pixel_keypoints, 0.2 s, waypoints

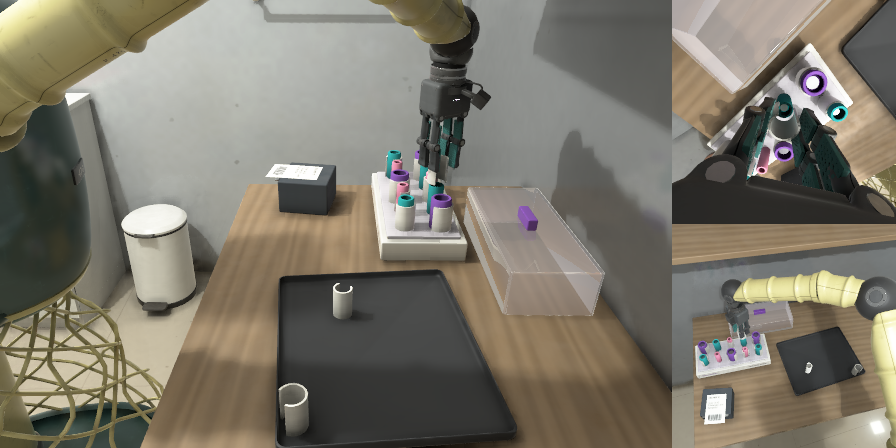R 198 -127 1010, -1 88 47, -86 23 -45, 34. Base. Camera 526, 0 -88 -47

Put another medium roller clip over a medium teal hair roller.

R608311501610400498592407503 B500500500
